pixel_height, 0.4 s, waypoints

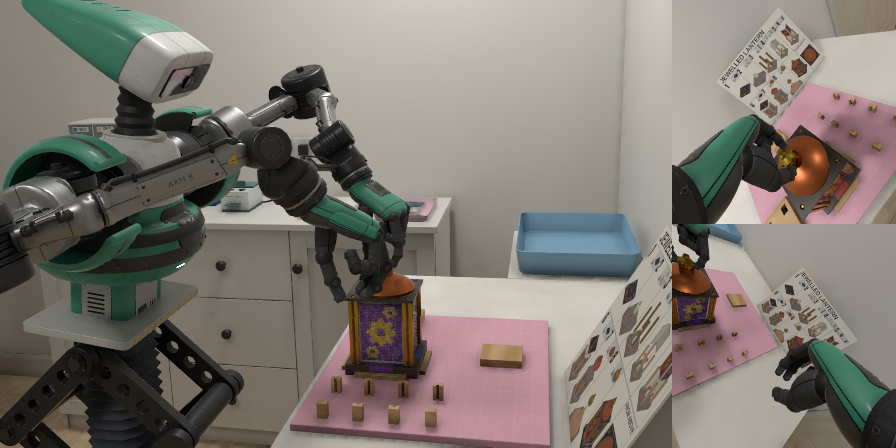R 5 324 973, 1 100 1, 96 -1 29, 16, tips 15 31 125, 24 62 125, 6 63 126, -10 40 66, -22 39 60. L 64 383 1309, 1 100 1, -82 1 57, 13, tips 15 -28 124, 16 -67 125, 6 -45 63, -10 -42 57, -22 -42 51. Base. Camera 585, -1 24 97, 100 4 0

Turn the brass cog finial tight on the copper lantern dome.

R351289261500500500501t500500500m500500500r500500500l500500500 L383259200500579500487t501489498i501510498m500500501r500500500l501501501 B500500500
